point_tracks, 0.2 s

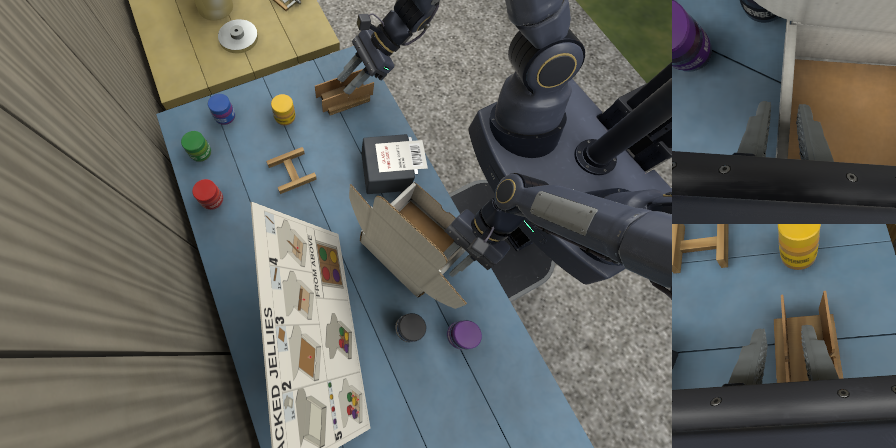R 26 -355 940, -65 49 58, -38 -87 31, 32. L 243 88 801, -35 61 71, -69 -68 24, 24. Base. Camera 861, -1 -33 -94
0: (379.3, 45.2, 0.870)
1: (349.3, 89.7, 0.932)
2: (341.2, 74.2, 0.948)
10: (483.8, 230.6, 0.716)
11: (440.5, 256.8, 0.806)
12: (456.1, 271.3, 0.795)
base: (0.000, 0.000, 0.000)

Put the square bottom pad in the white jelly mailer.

0: (379.2, 45.3, 0.870)
1: (349.2, 89.8, 0.932)
2: (341.1, 74.3, 0.948)
10: (484.2, 230.7, 0.714)
11: (440.7, 256.9, 0.805)
12: (456.4, 271.4, 0.794)
